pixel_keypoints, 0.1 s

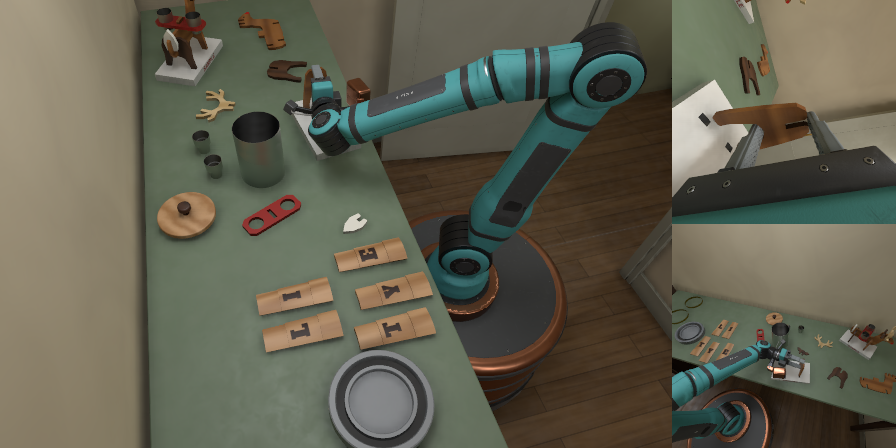R -50 -366 1276, -18 -71 68, -1 -69 -73, 62. Camera 894, 0 -62 -78

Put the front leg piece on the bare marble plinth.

R485326504479307501477269506
